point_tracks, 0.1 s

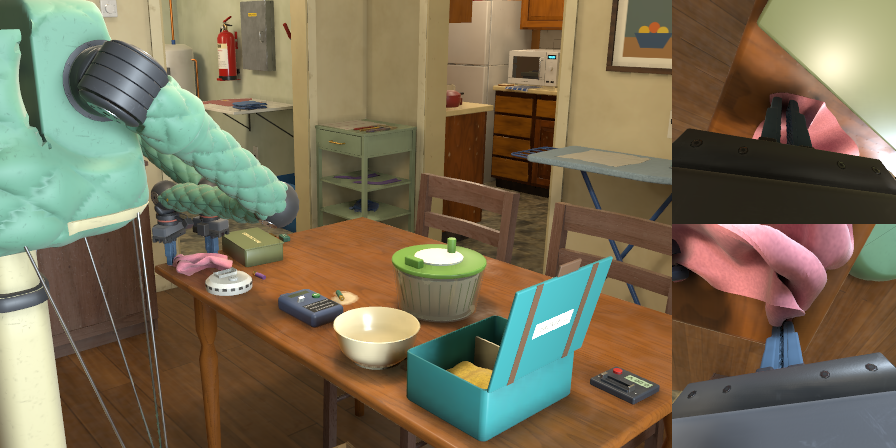R -505 112 2133, 1 96 29, -34 28 -90, 2. L -387 99 2177, 1 96 29, 84 15 -52, 8. Base. Camera 720, -1 -96 -28
0: (167.4, 222.2, 2.099)
1: (172.6, 258.4, 2.144)
2: (168.6, 260.8, 2.123)
10: (209.2, 217.7, 2.143)
11: (215.0, 255.2, 2.170)
12: (208.2, 253.7, 2.185)
base: (0.000, 0.000, 0.000)

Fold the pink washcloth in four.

0: (167.8, 223.3, 2.100)
1: (173.1, 259.5, 2.145)
2: (168.9, 261.9, 2.124)
10: (209.1, 218.0, 2.144)
11: (216.9, 255.9, 2.167)
12: (206.2, 253.5, 2.190)
